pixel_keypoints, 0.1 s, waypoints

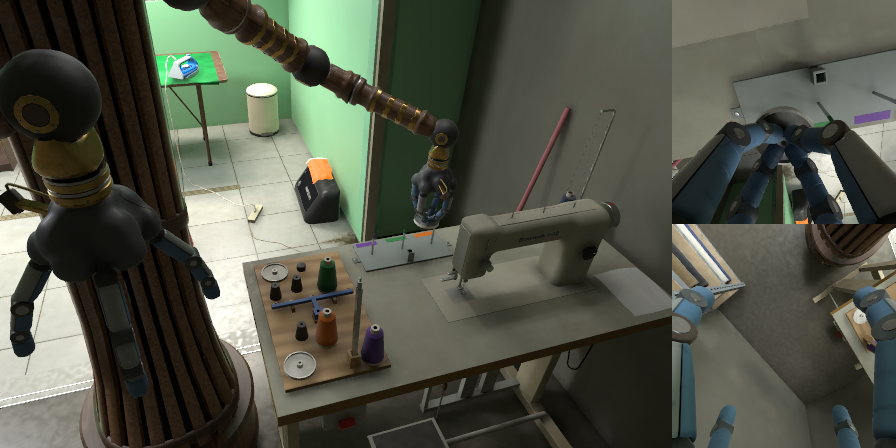R -265 112 604, -3 80 60, 89 -24 37, 195, tips 0 -110 179, 109 0 179, 0 109 179, -109 0 179. L 288 -26 1524, -5 81 59, -63 43 -65, 9, tips 0 15 178, 15 0 179, -1 -15 179, -14 1 179. Base. Camera 1010, 3 -80 -60

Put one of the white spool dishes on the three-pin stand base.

R263520500191676501373595500 L604440511596489513599486509t500490495i485502491m503515491r514498492 B500500499
